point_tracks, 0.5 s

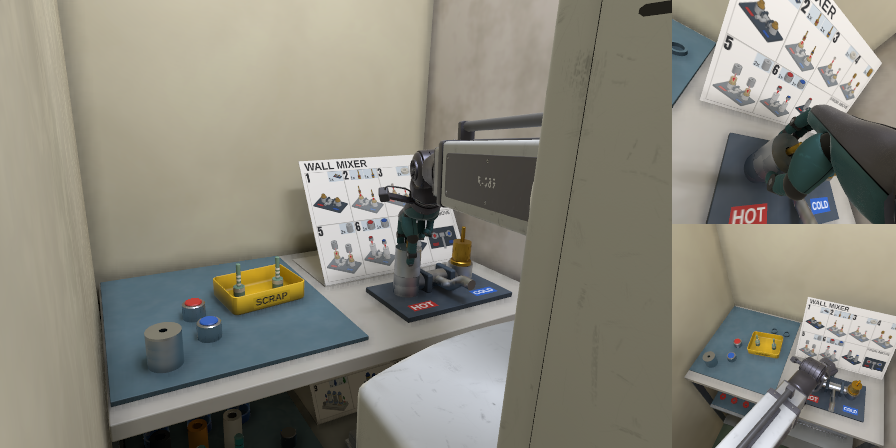R 151 64 985, -3 96 27, -3 -27 96, 48, tips 15 15 122, 24 78 123, 6 79 123, -8 29 70, -16 30 60. Base. Camera 433, 2 -96 -28
0: (410.5, 197.7, 0.953)
1: (409.2, 258.6, 0.953)
2: (403.6, 247.9, 1.018)
3: (0.015, 0.015, 0.122)
4: (0.024, 0.078, 0.123)
5: (0.006, 0.079, 0.123)
6: (-0.008, 0.029, 0.070)
7: (-0.016, 0.030, 0.060)
base: (0.000, 0.000, 0.000)

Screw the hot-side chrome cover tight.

0: (410.3, 198.0, 0.953)
1: (396.8, 255.5, 0.972)
2: (415.2, 251.1, 1.001)
3: (0.017, 0.029, 0.119)
4: (0.023, 0.069, 0.122)
5: (0.006, 0.069, 0.121)
6: (-0.008, 0.028, 0.064)
7: (-0.016, 0.031, 0.058)
